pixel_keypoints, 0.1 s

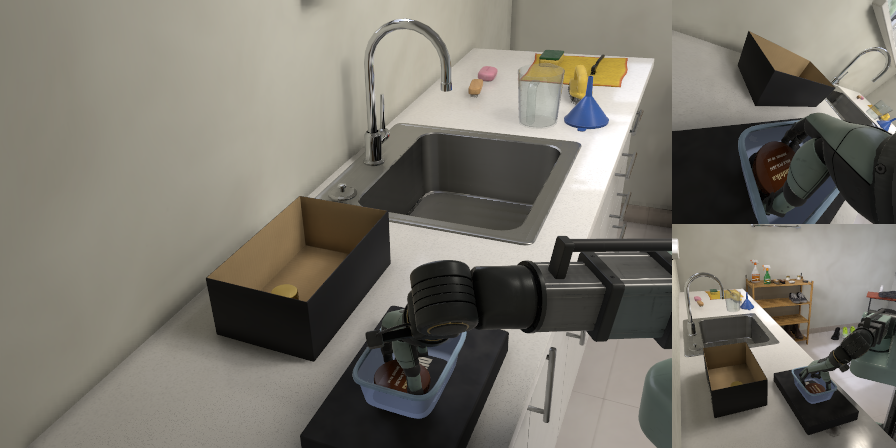R 95 213 977, 7 87 48, -23 -46 86, 81, tips 16 -1 124, 24 95 125, 6 95 125, -10 41 62. Camera 728, -7 -87 -49

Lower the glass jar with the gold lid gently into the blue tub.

R564621500579763498556691502t500500500i500500500m500500500r500499504
